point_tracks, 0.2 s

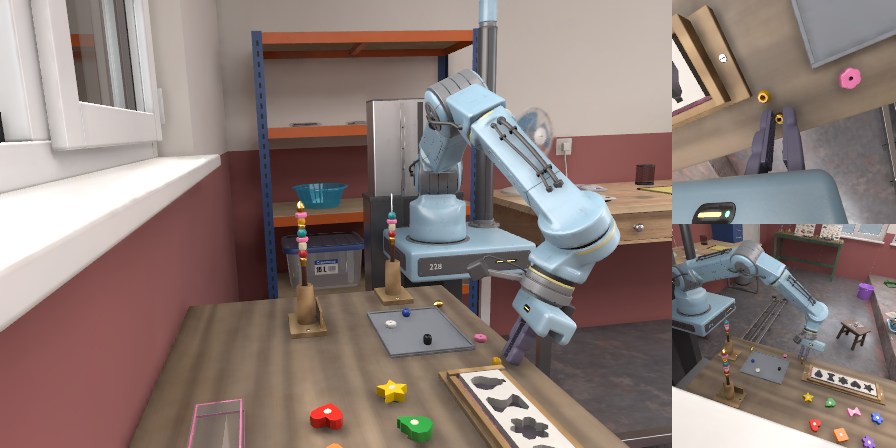R 249 179 687, -39 90 19, 4 -19 98, 10. Camera 330, -4 -98 -19
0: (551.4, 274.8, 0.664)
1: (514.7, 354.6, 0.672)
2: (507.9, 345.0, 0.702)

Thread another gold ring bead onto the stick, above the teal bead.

0: (551.5, 264.6, 0.666)
1: (513.8, 342.7, 0.679)
2: (509.3, 336.6, 0.699)
